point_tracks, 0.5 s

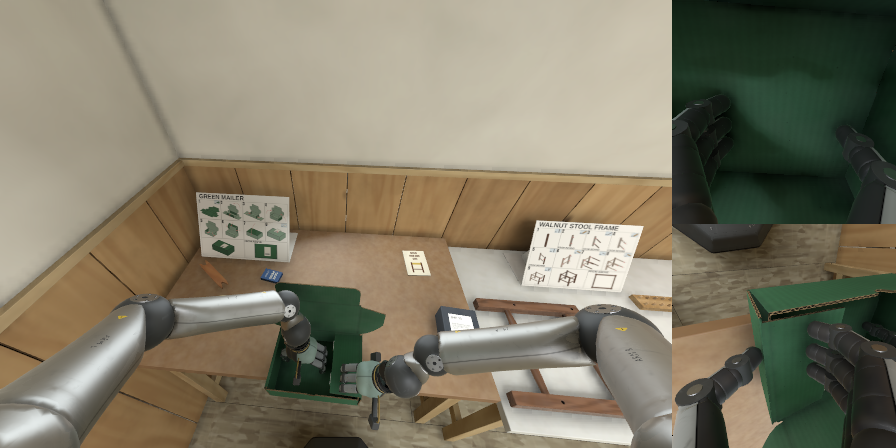R 57 447 676, -36 55 76, -93 -29 -24, 41, tips 0 -30 144, 23 30 146, 0 29 146, -23 29 146. L -102 449 781, 1 73 68, -99 -6 8, 101, tips 0 60 144, 23 -58 147, 0 -58 147, -23 -59 146. Base. Head 0 43. Camera 1660, 0 -73 -68
0: (375.7, 377.8, 0.585)
1: (364.6, 381.4, 0.683)
2: (345.1, 378.7, 0.668)
3: (0.000, -0.030, 0.144)
4: (0.023, 0.030, 0.146)
5: (0.000, 0.029, 0.146)
6: (-0.023, 0.029, 0.146)
10: (300.0, 345.6, 0.700)
11: (286.1, 357.6, 0.786)
12: (322.2, 361.6, 0.776)
13: (0.000, 0.060, 0.144)
14: (0.023, -0.058, 0.147)
15: (0.000, -0.058, 0.147)
16: (-0.023, -0.059, 0.146)
base: (0.000, 0.000, 0.000)
head: (0.002, 0.749)

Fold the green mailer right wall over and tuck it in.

0: (368.5, 378.1, 0.583)
1: (361.9, 379.1, 0.685)
2: (342.1, 376.8, 0.674)
4: (0.023, 0.028, 0.146)
5: (0.000, 0.028, 0.146)
6: (-0.023, 0.027, 0.146)
10: (300.4, 347.3, 0.705)
11: (288.4, 359.2, 0.791)
12: (319.8, 362.8, 0.783)
13: (0.000, 0.057, 0.146)
14: (0.023, -0.061, 0.147)
15: (0.000, -0.057, 0.146)
16: (-0.023, -0.057, 0.146)
